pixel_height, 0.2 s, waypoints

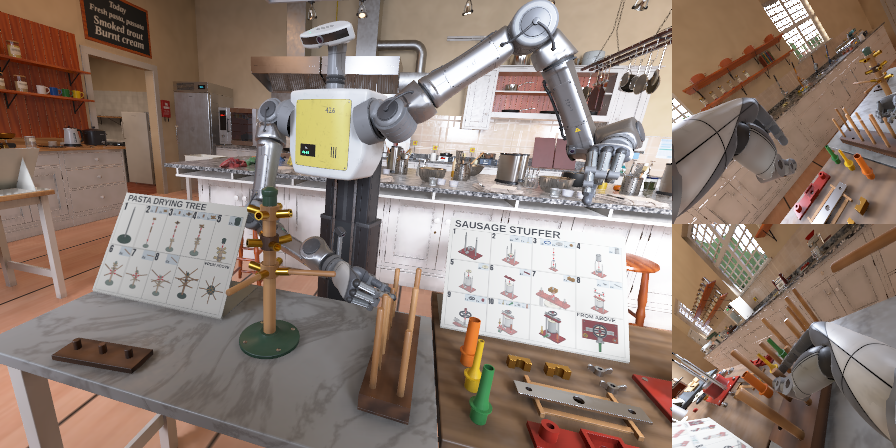R 145 349 659, 95 26 -15, -16 0 -99, 0, tips 16 38 134, 17 62 135, 7 47 80, -11 43 71. L 532 88 648, -35 87 -36, 60 50 62, 13, tips 15 -30 134, 17 -72 135, 7 -47 80, -11 -44 71. Base. Camera 471, 2 27 96, 100 -6 0

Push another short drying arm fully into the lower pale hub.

R389293122500500500501t502517494i503485494m500500497r500500497 L586193382500500500499t500499500i500500500m500500499r500501499 B500500500
